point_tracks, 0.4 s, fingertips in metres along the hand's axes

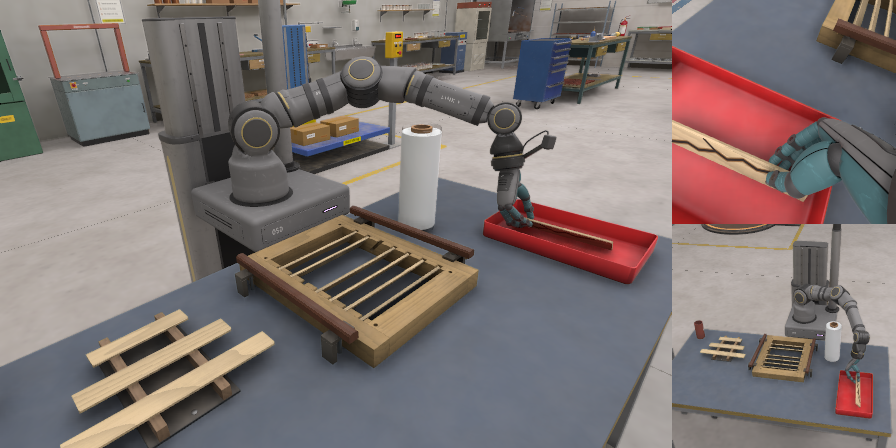R 406 -10 883, 65 67 35, -64 74 -23, 5, tips 13 29 104, 20 47 106, 6 47 105. Base. Camera 420, -3 -90 -44
0: (496.9, 178.4, 0.841)
1: (529.3, 214.1, 0.886)
2: (523.0, 222.8, 0.880)
3 thumb: (0.013, 0.029, 0.104)
4 index: (0.020, 0.047, 0.106)
5 middle: (0.006, 0.047, 0.105)
base: (0.000, 0.000, 0.000)

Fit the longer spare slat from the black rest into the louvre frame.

0: (496.7, 161.3, 0.818)
1: (533.9, 193.6, 0.866)
2: (519.4, 213.2, 0.854)
3 thumb: (0.013, 0.015, 0.104)
4 index: (0.020, 0.064, 0.105)
5 middle: (0.006, 0.064, 0.105)
